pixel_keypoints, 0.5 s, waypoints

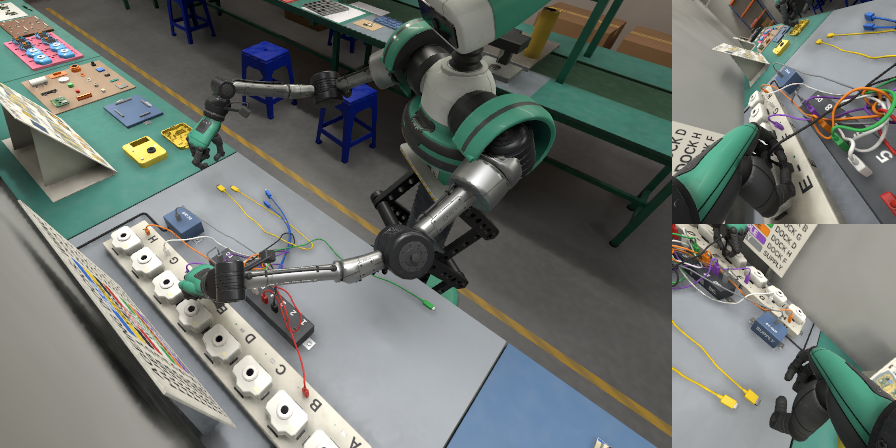R -371 -177 1076, -5 67 74, -58 58 -57, 13, tips 17 27 106, 17 67 108, 7 43 74, -10 41 66, -22 39 60. L -285 169 822, -18 69 70, 72 58 -39, 2, tips 18 -33 107, 19 -56 110, 7 -45 63, -10 -43 55, -22 -42 51. Base. Camera 796, 6 -67 -74

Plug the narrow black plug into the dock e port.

R367358500381405502370415497t500500500i500499500m500500500r500500500l501500499 L375564516379614515374607512t503477485i505524481m500500500r500500500l501500501 B500500500
